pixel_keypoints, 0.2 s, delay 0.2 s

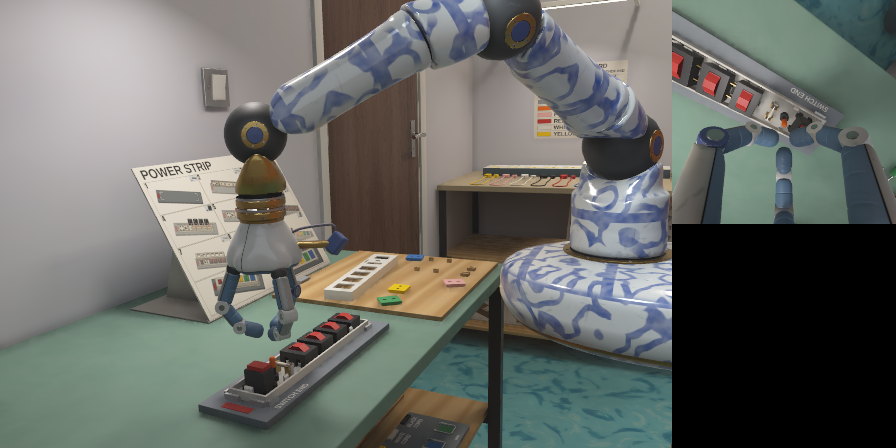R -83 140 746, 4 98 19, -48 19 -86, 14, tips 0 -15 132, 13 8 133, -13 8 133. Base. Camera 348, -4 -98 -19

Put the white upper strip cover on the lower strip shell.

R440505556461624571430650537t500481503i517510504m483510504 B500500500
